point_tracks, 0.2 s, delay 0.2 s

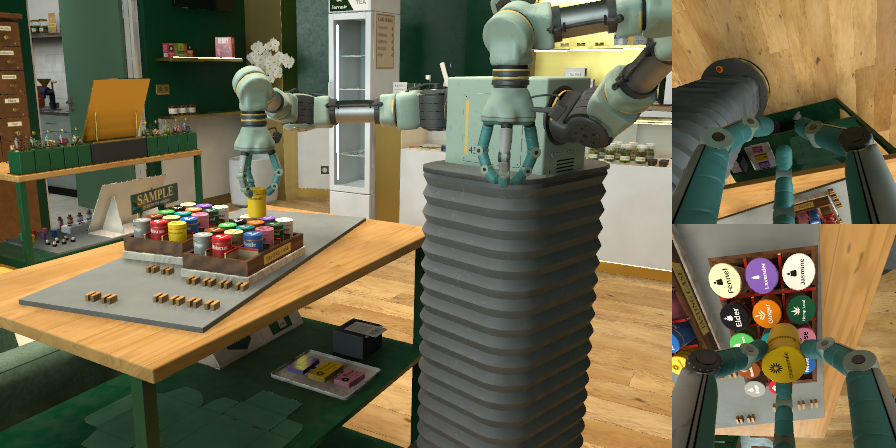R -187 -80 1525, 1 97 23, 51 19 -84, 38, tips 0 -26 146, 23 14 146, -24 14 146. L 287 -80 1099, 1 97 24, -31 23 -92, 26, tips 0 21 147, 18 -10 147, -18 -11 147. Base. Camera 470, 0 -97 -23
0: (253.7, 137.6, 1.497)
1: (250.7, 187.0, 1.549)
2: (260.7, 190.7, 1.501)
3: (0.000, -0.026, 0.146)
4: (0.023, 0.014, 0.146)
5: (-0.024, 0.014, 0.146)
10: (508.2, 103.9, 1.070)
11: (503.3, 178.0, 1.077)
12: (505.2, 173.7, 1.120)
13: (0.000, 0.021, 0.147)
14: (0.018, -0.010, 0.147)
15: (-0.018, -0.011, 0.147)
base: (0.000, 0.000, 0.000)

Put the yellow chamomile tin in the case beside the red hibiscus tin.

0: (238.5, 145.4, 1.389)
1: (237.5, 198.7, 1.435)
2: (243.4, 202.1, 1.398)
3: (0.000, -0.012, 0.140)
4: (0.005, 0.002, 0.137)
5: (-0.005, 0.003, 0.137)
10: (508.7, 104.0, 1.070)
11: (503.7, 178.1, 1.077)
12: (505.6, 173.8, 1.119)
15: (-0.018, -0.011, 0.146)
